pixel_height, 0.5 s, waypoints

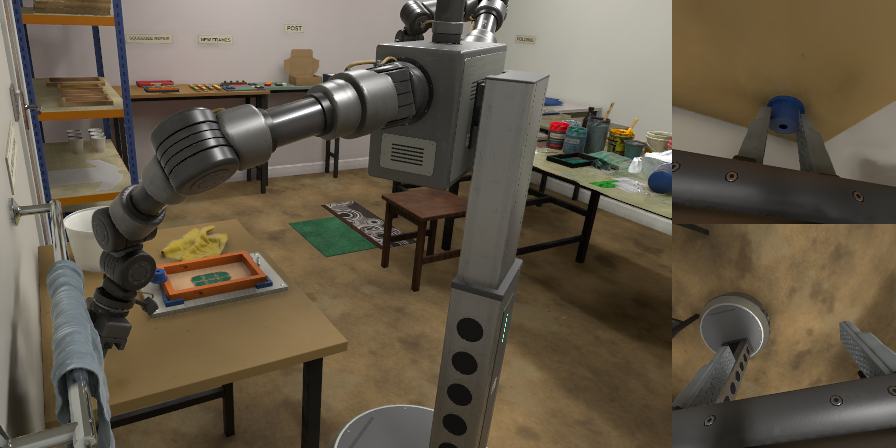R 232 302 1770, 0 100 0, 49 0 87, 110. L -419 622 788, -35 89 -29, 64 0 -77, 28. Base. Camera 643, 2 37 93, 100 -4 0

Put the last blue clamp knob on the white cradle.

R402108341 L090338079500499500472 B500500500
